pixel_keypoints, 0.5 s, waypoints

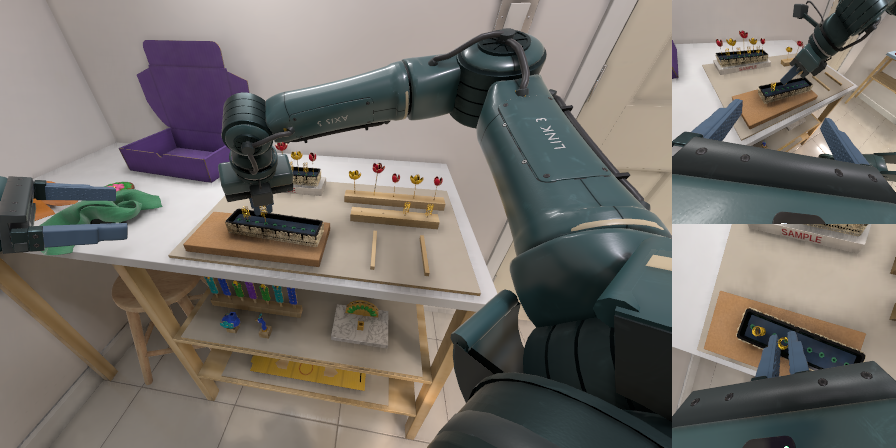R -145 -34 533, -15 45 88, 94 -21 27, 13. L -317 -18 377, 71 -5 70, 63 47 -62, 110. Base. Head -35 37. Camera 1184, 0 -80 -60

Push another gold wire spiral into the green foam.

R421430521421486518434482515 L139481500 B500500500
